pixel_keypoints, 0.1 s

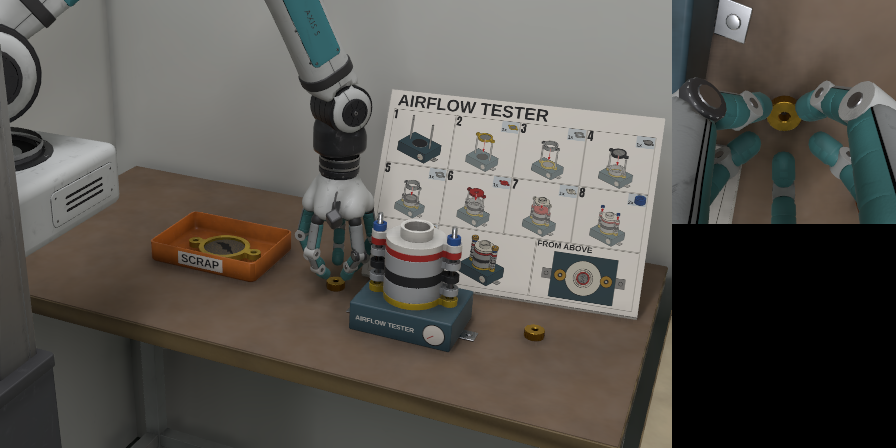R 1 62 1467, -3 91 40, -53 -35 77, 38, tips 0 -27 146, 25 -8 146, 16 22 146, -16 21 146, -25 -8 146. Camera 690, 2 -91 -40

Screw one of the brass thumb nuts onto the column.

R502457503510577502489554504t500499500i501500500m500500500r499501500l499499500
